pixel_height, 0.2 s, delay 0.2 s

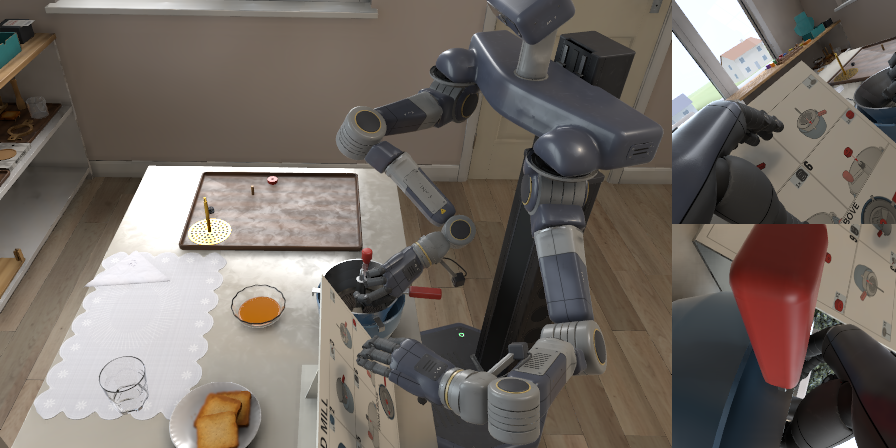R 77 873 912, -80 54 28, -34 -2 -94, 33, tips 15 23 125, 23 71 125, 6 71 125, -10 41 63, -22 40 56. L 116 771 610, -29 87 41, 70 48 -52, 96, tips 15 12 123, 21 -106 124, 4 -106 125, -13 -107 122, -28 -104 102. Base. Camera 992, 1 61 80, 100 -2 0

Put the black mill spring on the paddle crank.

R371287130500500500501t500499500i500500500m500500500r500500502l500500503 L397371221 B500500500
